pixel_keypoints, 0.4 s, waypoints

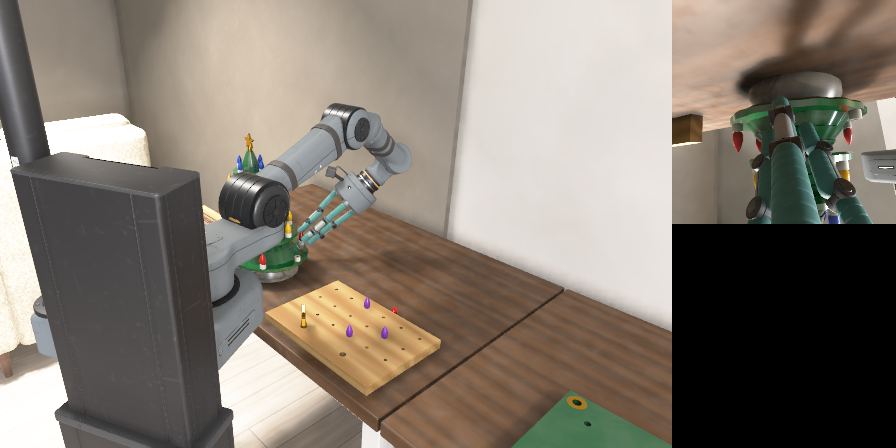R -75 30 1373, -75 65 12, 57 72 -39, 29. Base. Camera 664, 1 -91 -41

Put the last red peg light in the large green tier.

R506459490466494489477514489 B500500500
